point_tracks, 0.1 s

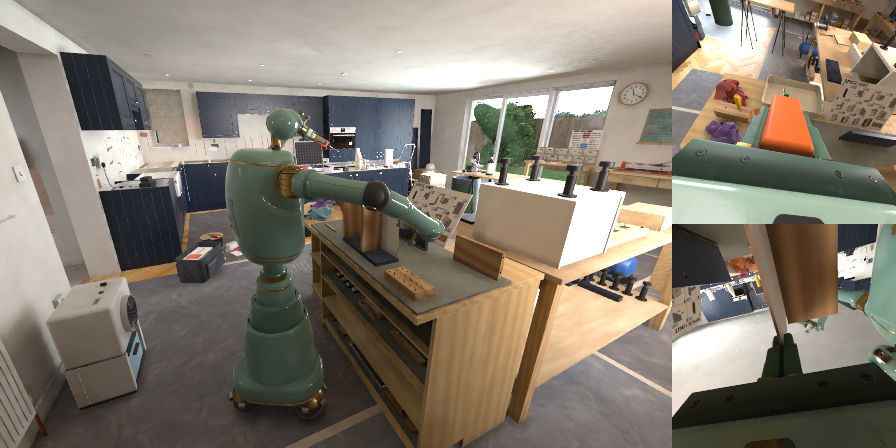R 263 -45 1201, -40 -32 86, -92 14 -38, 3. L -95 -525 1771, 79 34 51, 42 31 -85, 42. Base. Camera 1431, -1 -95 -32
0: (414.4, 221.2, 1.098)
1: (398.6, 212.2, 1.205)
2: (394.2, 212.8, 1.197)
10: (303.9, 130.3, 1.710)
11: (321.8, 140.2, 1.745)
12: (318.2, 139.6, 1.798)
base: (0.000, 0.000, 0.000)

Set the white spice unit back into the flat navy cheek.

0: (414.8, 222.3, 1.098)
1: (398.8, 212.8, 1.204)
2: (394.8, 213.4, 1.197)
10: (303.8, 130.2, 1.709)
11: (321.4, 140.0, 1.748)
12: (318.4, 139.5, 1.793)
